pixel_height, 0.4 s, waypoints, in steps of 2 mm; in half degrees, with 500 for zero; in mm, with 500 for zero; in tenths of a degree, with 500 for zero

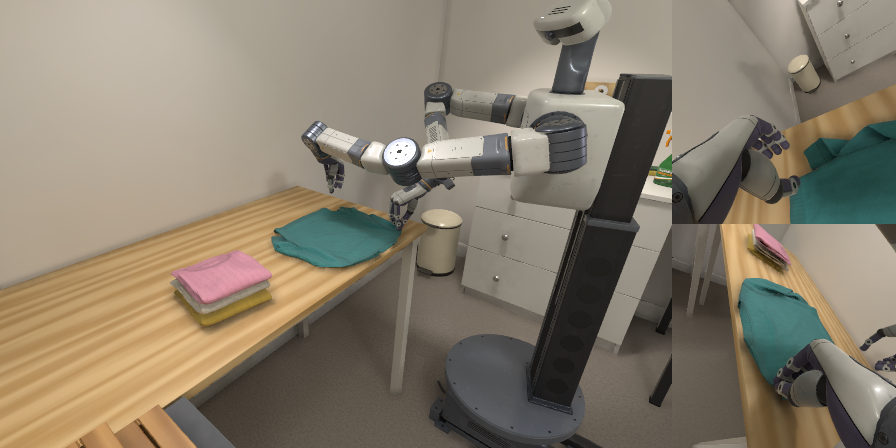R 207 506 1084, -10 99 -2, -97 -11 -20, 0, tips 15 46 124, 22 54 126, 3 50 126, -12 47 122, -28 49 110. L 0 437 1245, 1 100 0, -42 1 -91, 40, tips 15 -19 124, 21 -75 126, 4 -74 125, -13 -75 121, -27 -77 110. Base. Camera 1315, 0 42 91, 100 -1 0

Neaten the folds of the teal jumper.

R399224404500500500501t505533481i498478490m502489493r500500500l500500500 L328200410503466512499t500500500m500500500r500500500l500500500 B500500500
